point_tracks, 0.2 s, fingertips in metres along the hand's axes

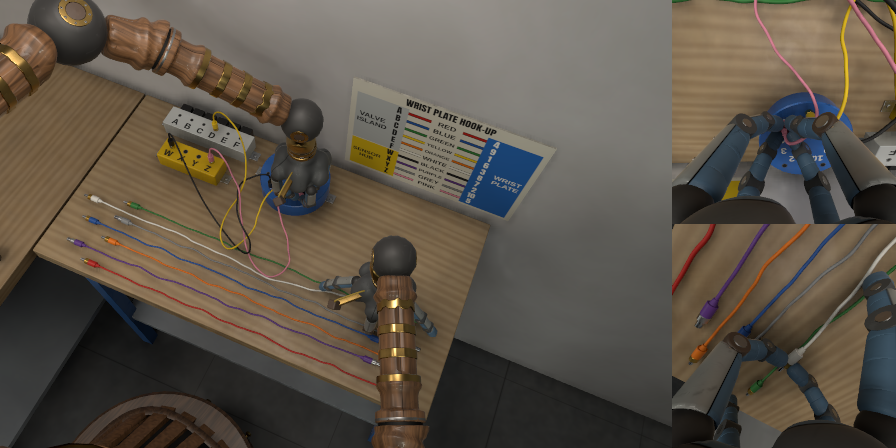R 91 189 1281, -4 45 89, 39 -81 43, 6, tips 0 -6 161, 129 0 171, 0 20 161, -128 0 171. L -80 -73 1344, -6 43 90, -93 31 -21, 7, tips 0 15 179, 14 0 178, 0 -12 179, -13 1 179. Base. Camera 1243, 5 -45 -89
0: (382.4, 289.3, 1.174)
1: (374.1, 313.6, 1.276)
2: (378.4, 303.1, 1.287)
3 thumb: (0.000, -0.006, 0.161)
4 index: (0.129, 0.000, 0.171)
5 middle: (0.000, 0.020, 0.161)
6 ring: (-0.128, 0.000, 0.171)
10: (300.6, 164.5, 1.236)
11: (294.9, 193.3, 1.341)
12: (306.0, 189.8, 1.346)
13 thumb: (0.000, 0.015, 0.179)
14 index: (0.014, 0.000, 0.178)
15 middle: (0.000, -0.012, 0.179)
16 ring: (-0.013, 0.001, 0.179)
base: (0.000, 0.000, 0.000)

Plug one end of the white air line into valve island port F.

0: (383.6, 286.3, 1.160)
1: (375.5, 309.9, 1.263)
2: (378.8, 301.9, 1.272)
3 thumb: (0.000, 0.001, 0.155)
4 index: (0.121, 0.000, 0.176)
5 middle: (0.000, 0.007, 0.153)
6 ring: (-0.129, 0.000, 0.171)
10: (300.4, 165.3, 1.239)
11: (296.2, 193.4, 1.345)
12: (304.3, 190.9, 1.349)
13 thumb: (0.000, -0.001, 0.169)
14 index: (-0.008, 0.000, 0.165)
15 middle: (0.000, 0.010, 0.164)
16 ring: (0.010, 0.001, 0.164)
